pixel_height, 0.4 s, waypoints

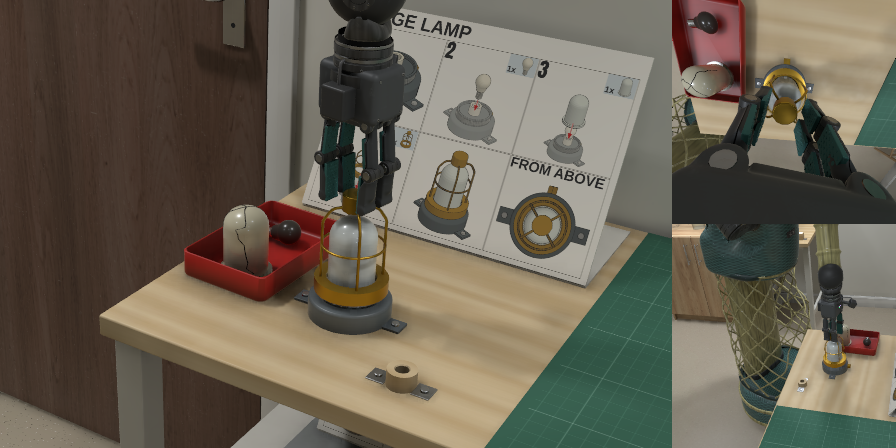R 46 514 1147, 0 100 0, 75 0 -66, 42. Camera 678, 2 44 90, 100 -5 0

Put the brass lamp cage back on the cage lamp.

R356186164500400500500
